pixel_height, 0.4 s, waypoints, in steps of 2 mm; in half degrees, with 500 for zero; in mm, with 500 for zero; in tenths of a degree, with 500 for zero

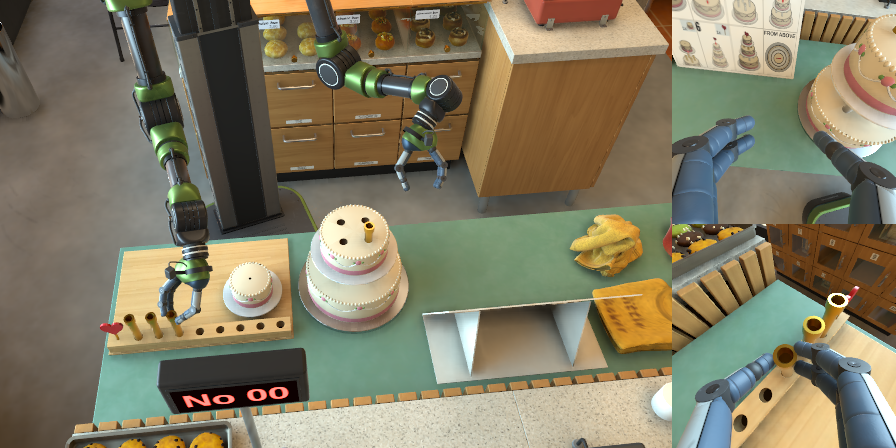R -394 1248 742, -44 70 -57, -80 -1 60, 20, tips 0 -19 146, 12 19 147, -12 18 146. L 213 1152 1069, 7 74 -66, -99 0 -11, 64, tips 0 41 146, 12 -40 147, -12 -40 147. Base. Camera 2169, -1 78 63, 100 1 0

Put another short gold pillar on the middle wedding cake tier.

R170304481500500500497t500502499i500498499m500497500 L421183509500500500499t500500500i500500500m500500500 B500500500
